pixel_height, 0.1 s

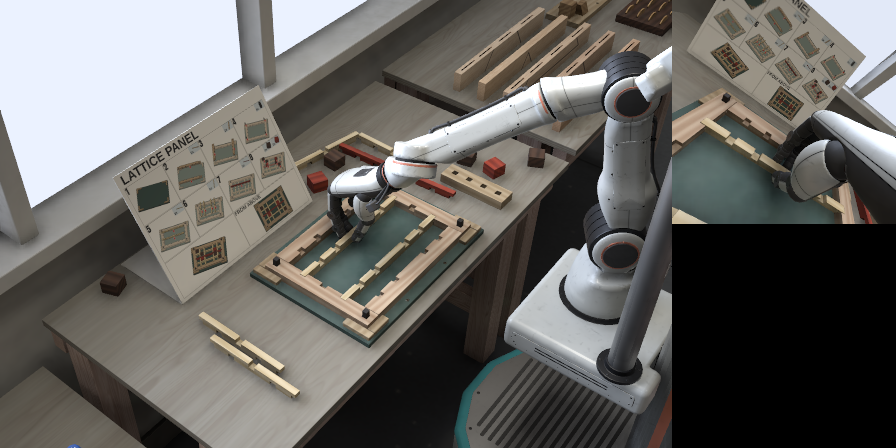R 28 1291 1413, -2 100 1, -77 -3 63, 9, tips 22 51 176, 34 81 179, 8 81 178, -14 61 80, -31 60 72. Base. Camera 1318, 0 67 74, 100 0 0

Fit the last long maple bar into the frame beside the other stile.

R350230027500500500501t500499500i500501500m500501500r500500500l501500500 B500500500
